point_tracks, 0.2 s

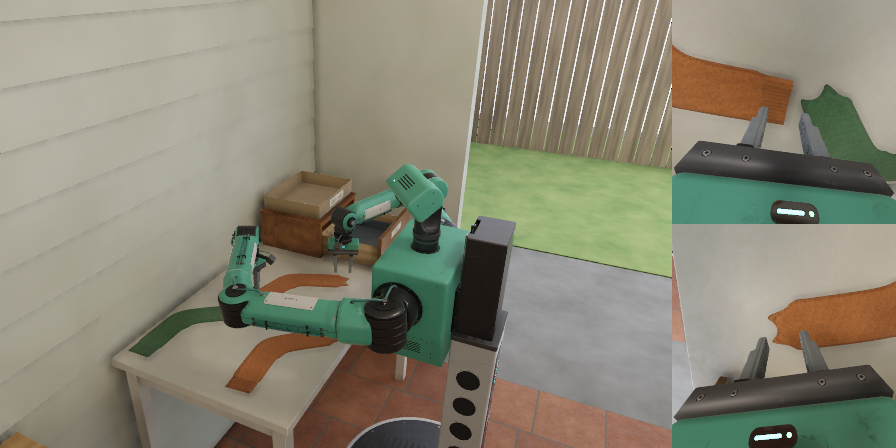R 26 168 1946, -1 90 43, -100 -3 4, 42. L -295 227 1821, -1 90 44, -60 35 -72, 42. Base. Camera 1067, 1 -90 -44
0: (342.5, 239.5, 1.894)
1: (350.3, 268.3, 1.945)
2: (333.8, 267.8, 1.948)
10: (248.3, 258.2, 1.768)
11: (244.0, 292.1, 1.798)
12: (256.7, 284.3, 1.843)
base: (0.000, 0.000, 0.000)

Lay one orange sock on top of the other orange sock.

0: (343.4, 239.6, 1.901)
1: (351.4, 268.3, 1.951)
2: (335.0, 267.7, 1.955)
10: (248.8, 257.6, 1.777)
11: (244.5, 291.2, 1.808)
12: (257.2, 283.5, 1.853)
